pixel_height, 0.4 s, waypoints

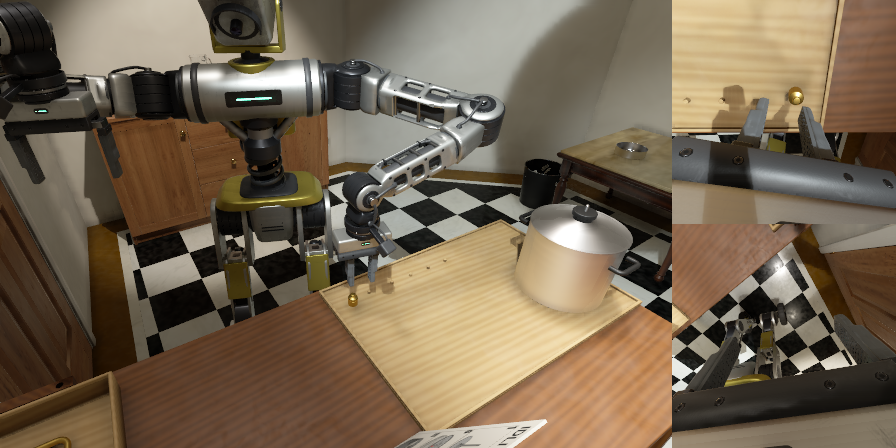R -424 270 574, 0 100 0, -99 0 -14, 110. L 45 557 638, 1 100 0, -96 1 -27, 36. Base. Camera 638, -1 55 84, 100 2 0

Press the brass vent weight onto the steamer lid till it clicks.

R076171368 L352280074500500500500 B500500500
